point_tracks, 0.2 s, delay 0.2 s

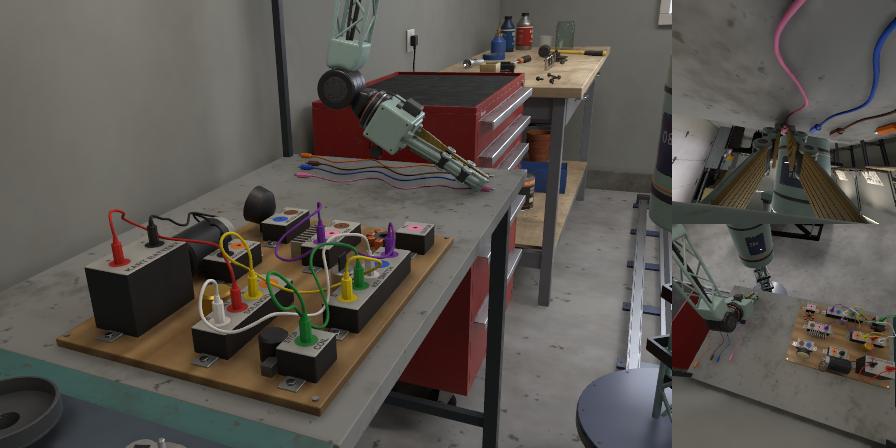R 286 -94 1290, 81 58 -10, 35 -34 87, 11. Base. Camera 397, -5 -94 -34
0: (425.6, 144.8, 1.302)
1: (472.4, 179.6, 1.277)
2: (474.7, 175.5, 1.304)
base: (0.000, 0.000, 0.000)

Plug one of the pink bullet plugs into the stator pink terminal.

0: (425.3, 139.2, 1.297)
1: (472.7, 173.4, 1.276)
2: (474.2, 170.8, 1.294)
